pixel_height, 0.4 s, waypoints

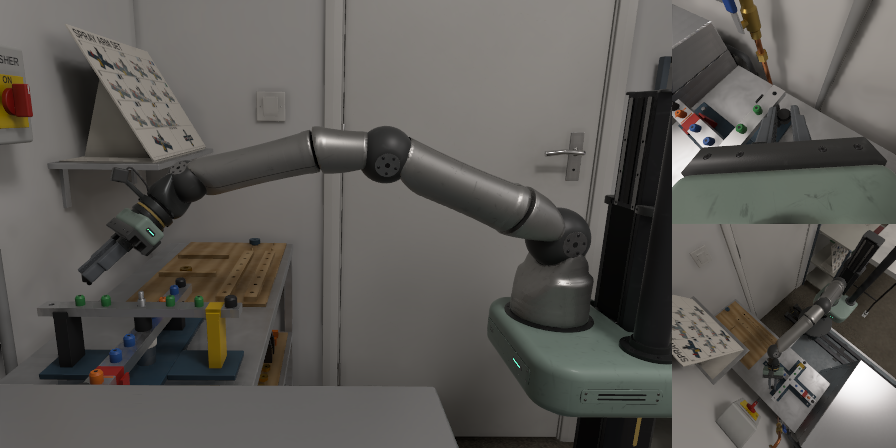R -404 259 749, -60 61 -51, -64 1 77, 18. Base. Camera 403, 0 23 97, 100 -1 0

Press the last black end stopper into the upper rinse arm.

R051279146499518503482 B500500500
